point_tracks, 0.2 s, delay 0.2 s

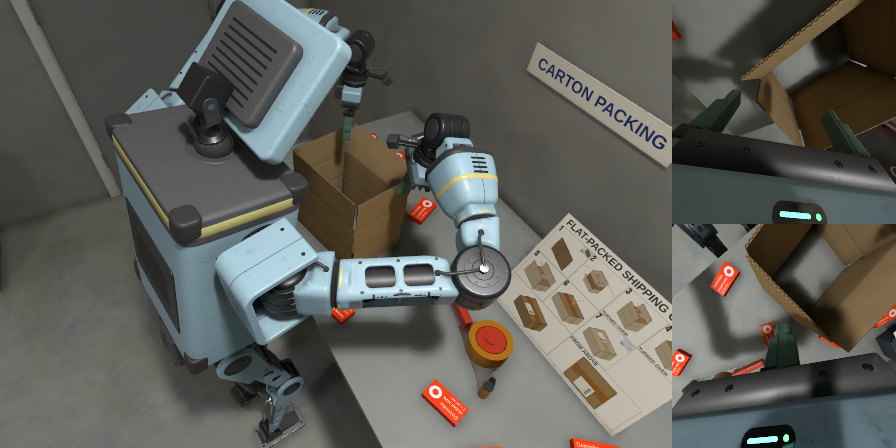R 158 -83 1068, -31 50 81, -4 -86 51, 0. L 36 -274 1221, -8 72 69, -14 68 -72, 110. Base. Camera 1066, 2 -65 -76
0: (425.0, 157.1, 0.971)
1: (401.6, 191.6, 1.063)
2: (400.6, 184.8, 1.073)
10: (353.0, 81.6, 1.138)
11: (345.3, 135.5, 1.174)
12: (350.8, 110.9, 1.268)
base: (0.000, 0.000, 0.000)

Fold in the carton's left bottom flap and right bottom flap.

0: (431.6, 188.1, 0.990)
1: (397.8, 202.4, 1.091)
2: (402.2, 197.3, 1.100)
10: (336.4, 94.5, 1.124)
11: (348.1, 146.4, 1.178)
12: (322.9, 120.9, 1.250)
